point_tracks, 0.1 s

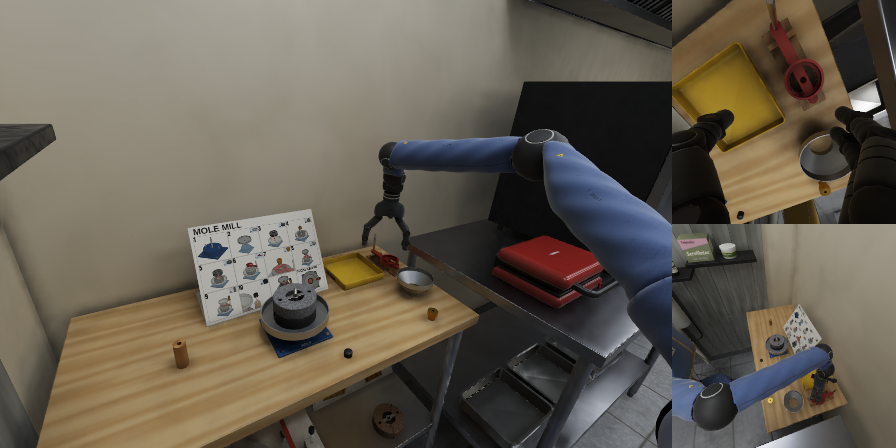R 191 72 1211, -6 91 41, 100 7 -1, 133, tips 0 -79 176, 15 77 178, -15 77 178. Base. Camera 666, 5 -92 -39
0: (388.0, 213.1, 1.162)
1: (364.4, 240.0, 1.212)
2: (403.5, 242.8, 1.210)
3: (0.000, -0.079, 0.176)
4: (0.015, 0.077, 0.178)
5: (-0.015, 0.077, 0.178)
base: (0.000, 0.000, 0.000)

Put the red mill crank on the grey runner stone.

0: (393.4, 215.6, 1.206)
1: (370.5, 241.6, 1.257)
2: (408.7, 244.9, 1.248)
3: (0.000, -0.079, 0.177)
4: (0.015, 0.077, 0.179)
